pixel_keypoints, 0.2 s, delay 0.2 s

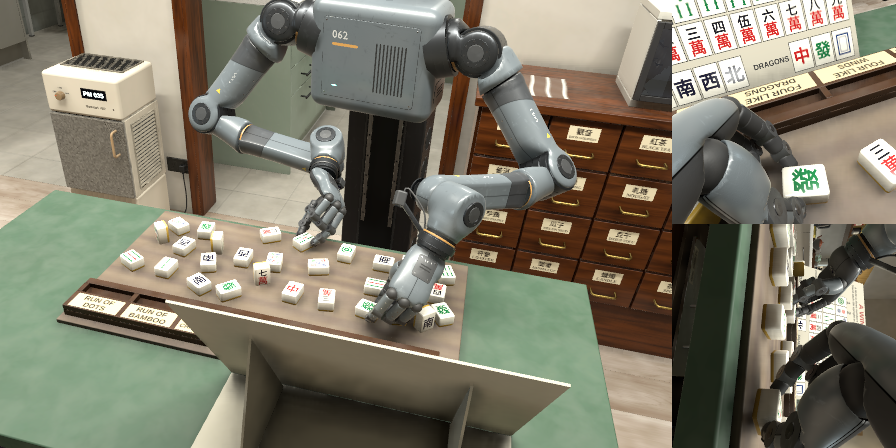R -55 21 1161, -57 81 -17, 61 27 -75, 12, tips 16 26 123, 25 64 125, 6 44 69, -13 41 61. L 71 148 982, -46 63 62, 24 -58 78, 12, tips 16 -26 123, 25 -65 125, 6 -44 72, -13 -40 64. Base. Camera 675, 5 -84 -53

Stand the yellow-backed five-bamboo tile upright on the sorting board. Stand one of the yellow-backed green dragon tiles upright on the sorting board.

R496411457466489472472494479t502512497i499488497m500500496r500500497 L566515485542589478540601486t502486497i499512496m500500496r500500496 B500500500
